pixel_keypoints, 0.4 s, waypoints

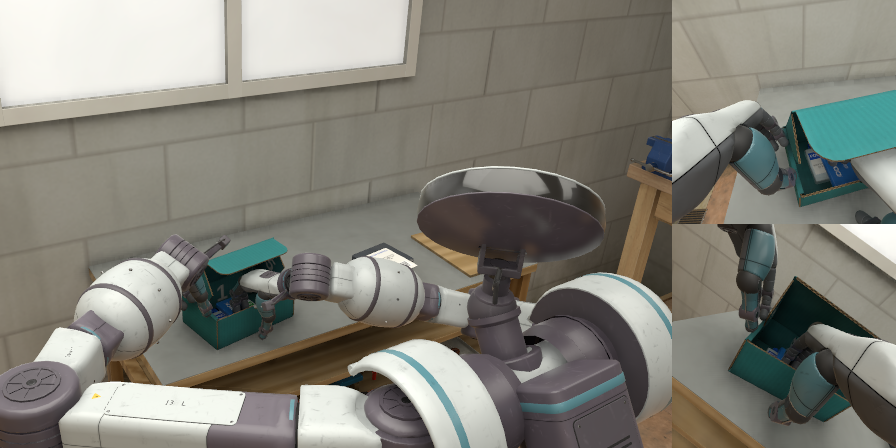R -192 214 1611, -23 76 60, -63 -59 51, 70, tips 21 13 153, 30 103 155, 6 103 154. L -305 177 1557, 26 70 67, 73 32 -61, 43, tips 23 -29 152, 30 -91 154, 6 -94 154. Base. Camera 1784, 5 -89 -45

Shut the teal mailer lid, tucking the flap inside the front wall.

R421581507422655508402620505t500500500i500499500m500500500 L339569504371632502352614504t499505501i500498501m500500500 B500500500
